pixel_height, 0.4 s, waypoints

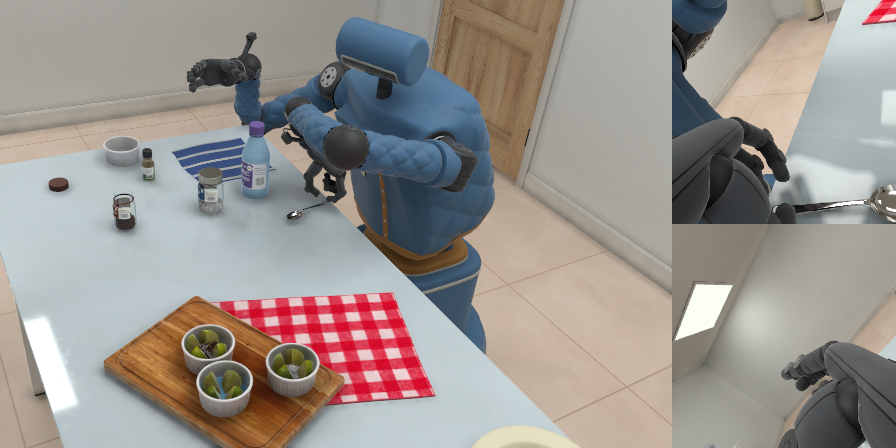R -220 676 1620, 26 -15 -95, -96 -7 -25, 96, tips 17 -13 122, 29 106 123, 6 107 125, -18 107 121. L 52 925 1505, -11 98 -13, -96 -7 28, 10, tips 17 -28 107, 26 -65 109, 6 -44 75, -13 -40 67. Camera 947, 5 55 83, 100 -9 0

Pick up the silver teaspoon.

R218075272500500500500 L321204002500500500501t500500500i500500500m500500500r500500499
